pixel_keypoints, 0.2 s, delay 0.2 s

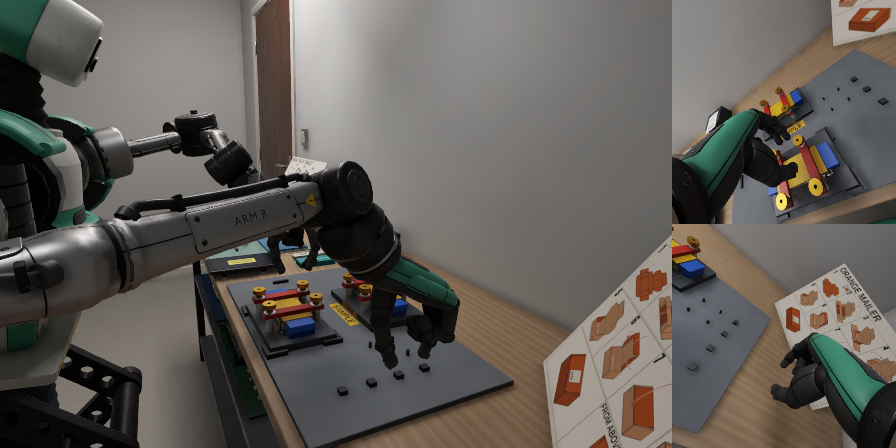R 84 150 472, 1 97 24, 91 -11 40, 17, tips 15 24 124, 15 69 126, 6 44 74, -10 40 66, -21 39 60. L -78 77 760, 2 97 23, -89 12 -43, 36, tips 15 -21 124, 23 -72 125, 6 -72 125, -10 -39 63, -22 -38 57. Base. Camera 400, 1 -97 -23

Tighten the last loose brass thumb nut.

R574543500555696498585684502t500500500i501499500m500500500r500500500l501500499 L432492480424592476446581488t500500500i499500500m500500500r500499502l500500502 B500500500
